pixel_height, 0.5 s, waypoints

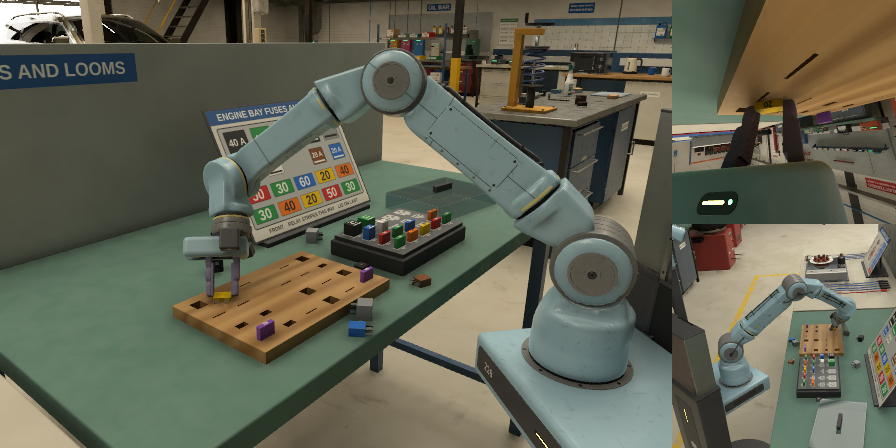R -173 393 809, 5 82 -56, 99 1 10, 28. Base. Camera 429, 0 33 95, 100 0 0

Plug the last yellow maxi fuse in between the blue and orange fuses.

R249255085514521499490 B500500500
